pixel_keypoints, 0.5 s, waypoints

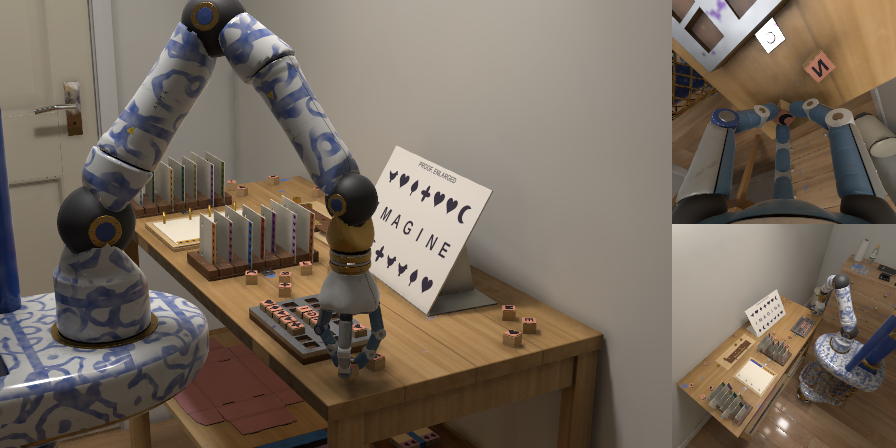R 18 204 1463, -1 95 31, 79 20 -57, 19, tips 0 -16 144, 15 7 145, -18 8 146. Base. Camera 679, 0 -95 -31

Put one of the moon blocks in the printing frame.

R499545513490657504506656522t500503499i489498496m511497495
